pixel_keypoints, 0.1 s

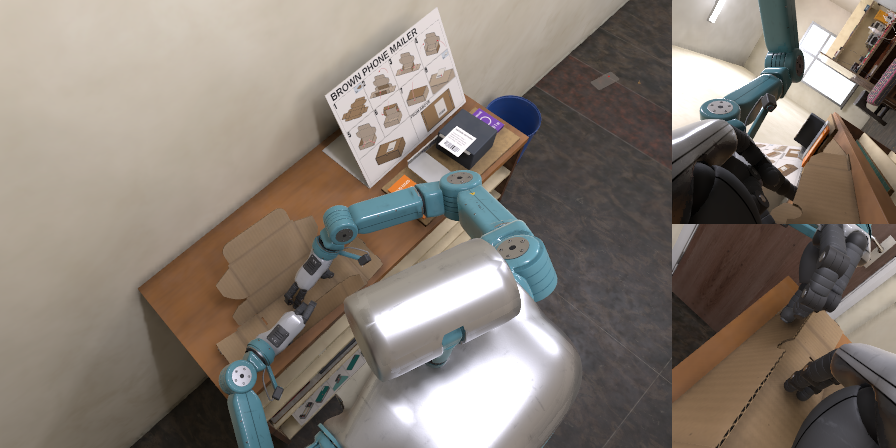R -58 163 1290, 1 46 89, -76 58 -29, 96, tips 15 -12 123, 21 106 124, 3 110 125. L -73 216 1215, 32 -17 93, -56 76 33, 29, tips 16 -16 107, 16 -78 108, 6 -44 74. Base. Camera 1223, -6 -47 -88

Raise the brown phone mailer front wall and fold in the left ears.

R474571510493578507461619510t500506502i500500500m502501501 L449669495466649493474629495t497500500i500500500m499500500 B500500500
